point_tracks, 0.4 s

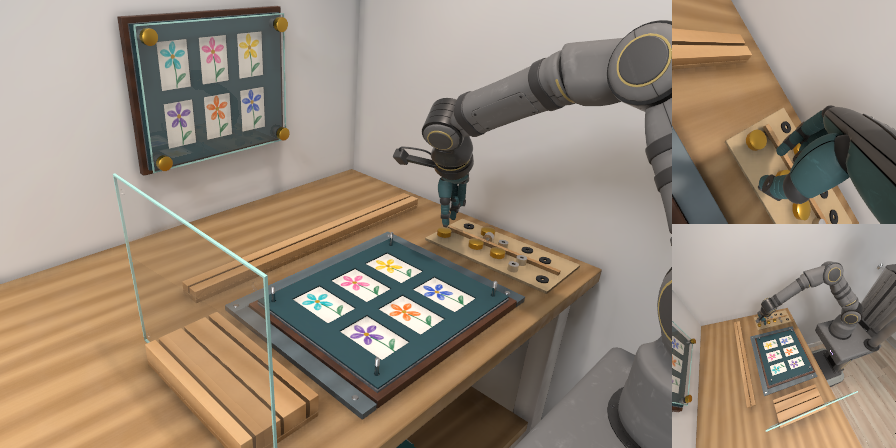R 208 -12 1016, -3 93 36, 51 -30 81, 16, tips 13 20 104, 13 59 105, 5 37 63. Base. Camera 511, 2 -89 -45
0: (455.7, 152.0, 0.973)
1: (445.4, 219.1, 1.001)
2: (452.1, 213.5, 1.030)
3: (0.013, 0.020, 0.104)
4: (0.013, 0.059, 0.105)
5: (0.005, 0.037, 0.063)
base: (0.000, 0.000, 0.000)

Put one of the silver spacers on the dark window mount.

0: (474.3, 153.7, 0.977)
1: (458.2, 218.6, 1.014)
2: (472.1, 215.4, 1.033)
3: (0.013, 0.020, 0.105)
5: (0.005, 0.036, 0.063)
